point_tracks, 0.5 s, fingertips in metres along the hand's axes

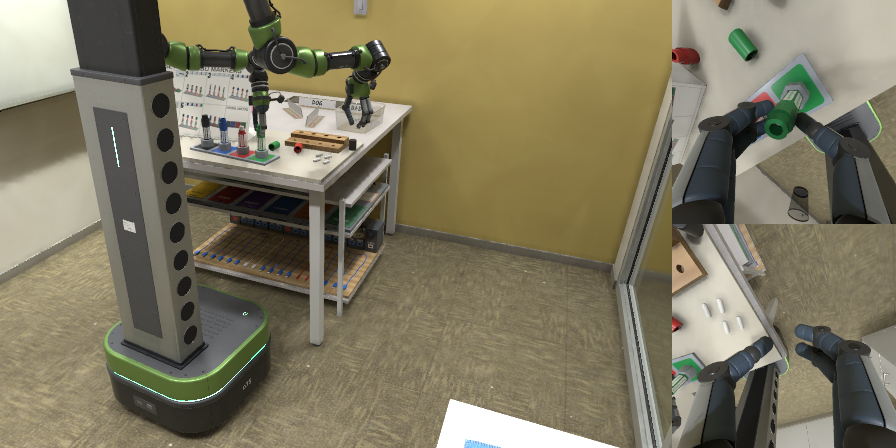R 70 -347 1804, -2 90 45, 75 31 -59, 24, tips 0 -21 145, 12 20 147, -12 20 147. L -269 -337 1899, -10 76 65, 30 64 -71, 22, tips 0 20 145, 12 -20 147, -12 -19 147. Base. Camera 1437, 2 -89 -45
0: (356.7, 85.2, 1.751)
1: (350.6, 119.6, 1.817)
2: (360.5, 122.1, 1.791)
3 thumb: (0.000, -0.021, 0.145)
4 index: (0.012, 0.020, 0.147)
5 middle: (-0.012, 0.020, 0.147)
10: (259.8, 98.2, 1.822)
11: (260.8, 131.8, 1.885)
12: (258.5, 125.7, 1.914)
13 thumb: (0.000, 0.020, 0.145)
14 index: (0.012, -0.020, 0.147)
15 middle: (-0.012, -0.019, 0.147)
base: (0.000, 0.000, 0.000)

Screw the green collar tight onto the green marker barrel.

0: (356.8, 85.2, 1.751)
1: (350.7, 119.7, 1.817)
2: (360.5, 122.2, 1.792)
4 index: (0.012, 0.020, 0.146)
10: (249.9, 97.5, 1.831)
11: (255.7, 130.4, 1.894)
12: (261.8, 127.2, 1.907)
13 thumb: (0.000, 0.010, 0.141)
14 index: (0.012, -0.010, 0.144)
15 middle: (-0.012, -0.010, 0.144)
